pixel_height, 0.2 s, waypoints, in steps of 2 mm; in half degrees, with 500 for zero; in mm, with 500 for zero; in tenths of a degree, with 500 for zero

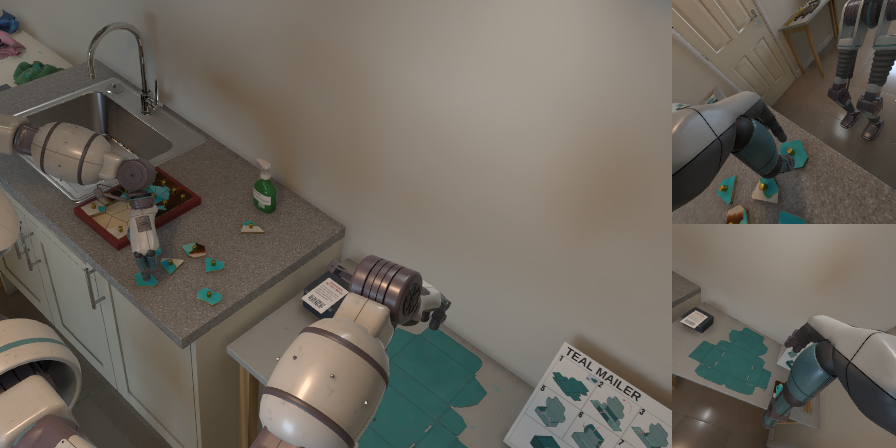R 208 931 758, 0 100 0, 72 0 70, 119, tips 21 -14 152, 30 130 154, 6 130 155. L -375 1327 1257, 0 100 0, -39 0 92, 14, tips 21 -34 153, 23 -83 155, 9 -54 93. Base. Camera 2286, 6 66 74, 100 -10 0

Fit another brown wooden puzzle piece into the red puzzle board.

R402336677t500500500i500500500m500500500 L144269476500500500496t500496500i500503500m500500500 B500500500
